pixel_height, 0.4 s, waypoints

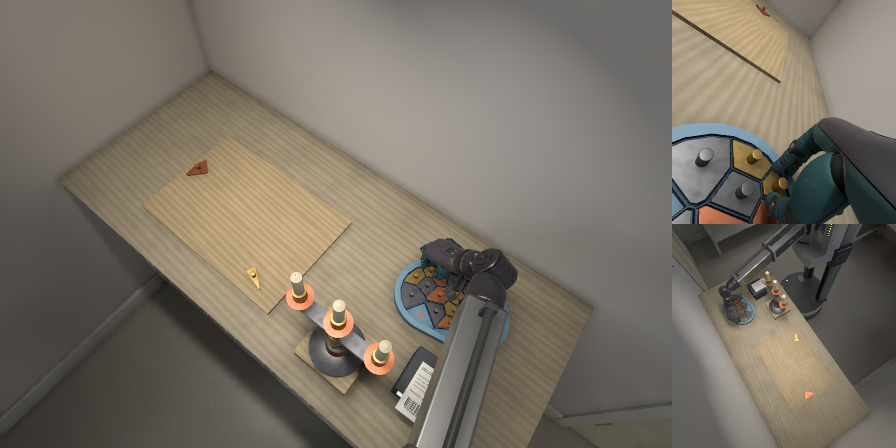R 249 935 393, 0 100 0, -55 0 84, 24, tips 14 29 122, 24 65 123, 7 71 123, -9 31 77, -18 31 69. Base. Camera 971, 1 87 49, 100 -1 0

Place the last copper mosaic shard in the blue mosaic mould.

R436238180500504500497t500499500i500500500m500494501r500500500l500501501 B500500500
